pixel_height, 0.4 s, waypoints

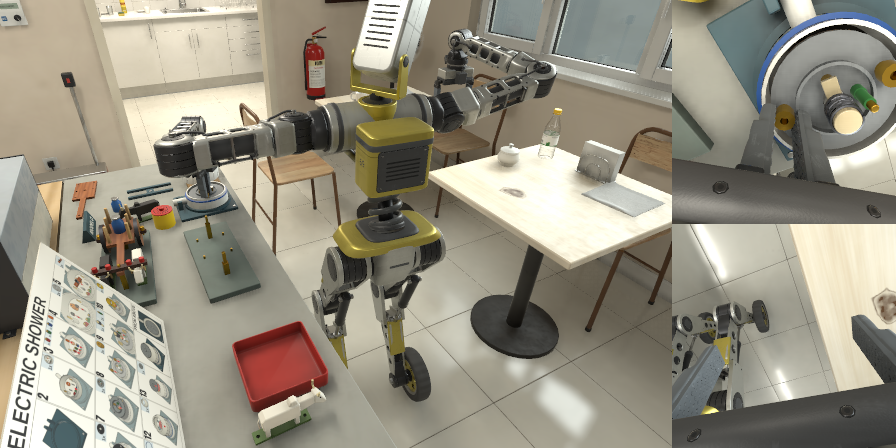R 400 456 1480, 0 100 0, 94 0 34, 110. L -408 629 1163, 0 100 0, 20 0 98, 16. Base. Camera 697, 0 54 84, 100 1 0

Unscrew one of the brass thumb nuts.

R450103241 L205191068500396500484 B500500500
